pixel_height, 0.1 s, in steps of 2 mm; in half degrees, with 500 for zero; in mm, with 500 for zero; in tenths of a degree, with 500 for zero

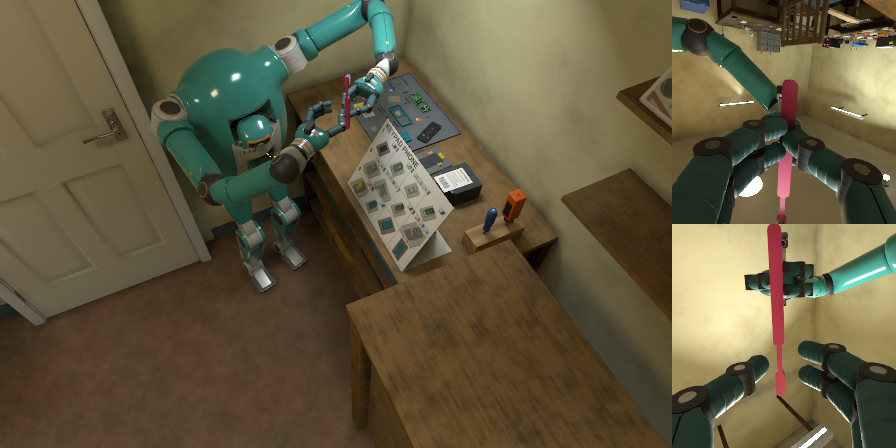R -33 927 1029, 51 -1 86, -86 1 51, 24, tips 0 -21 146, 12 20 147, -12 20 147. L 10 994 1098, -50 1 -87, 87 1 -50, 0, tips 0 8 145, 12 -5 147, -12 -5 147. Base. Camera 2275, -2 82 58, 100 3 0

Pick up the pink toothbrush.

R333110674500500500501t500499500i500500500m500500500 L349111641t500493497i500506497m500506497
